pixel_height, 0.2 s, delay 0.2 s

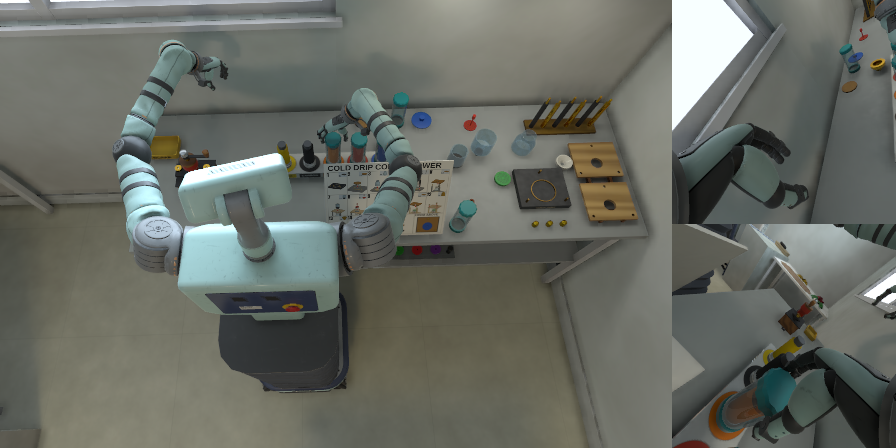R -18 1237 851, 0 100 0, -100 0 -4, 65, tips 13 0 105, 17 78 106, 3 78 105. L -380 1060 949, 0 100 0, -53 0 -85, 40, tips 13 -13 105, 18 -66 105, 4 -65 105. Base. Camera 1419, -1 92 40, 100 1 0

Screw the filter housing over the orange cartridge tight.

R332138183500472500491t500505500i500500500m501492500 L217081359500500500501t500500500i500500501m500500500 B500500500
